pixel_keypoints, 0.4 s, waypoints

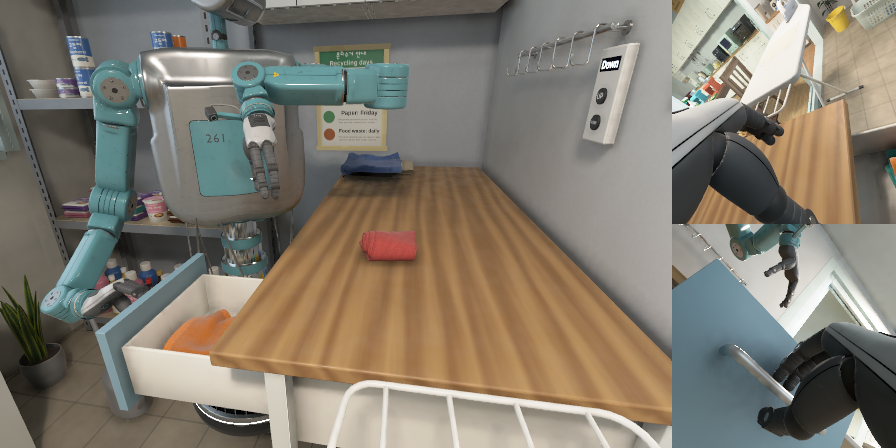R -391 188 720, 87 49 -10, 41 -80 -44, 31, tips 15 24 124, 21 70 125, 4 69 125. L -135 -66 635, 7 97 23, -35 -20 92, 96, tips 15 12 123, 21 -106 124, 4 -106 125. Base. Camera 1163, -2 -93 -36

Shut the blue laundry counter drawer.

R277589495320644494324622498t500500500i500500500m500500500 Lt500499500i500500500m500500500 B500500500
